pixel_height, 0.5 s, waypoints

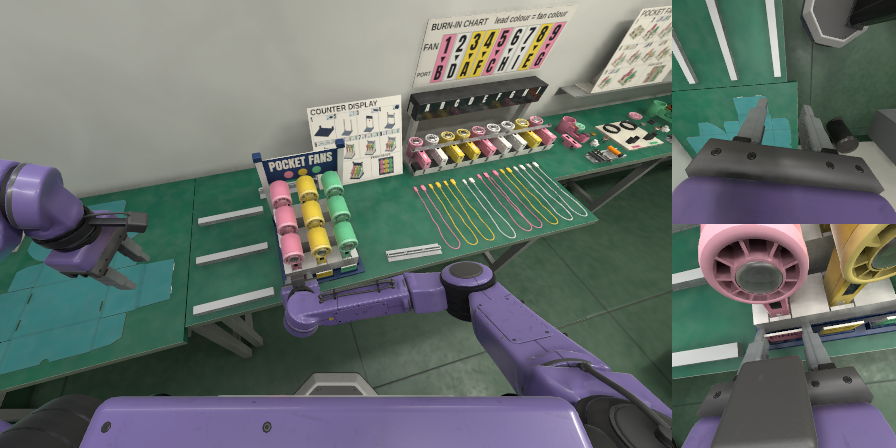R -108 711 306, -18 71 68, 97 0 26, 49. L -380 437 207, 0 100 0, 0 0 -100, 46. Base. Head 0 54. Camera 760, 0 81 58, 100 0 0

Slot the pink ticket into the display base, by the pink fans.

R298280043500500500490 L131269324 B500500500
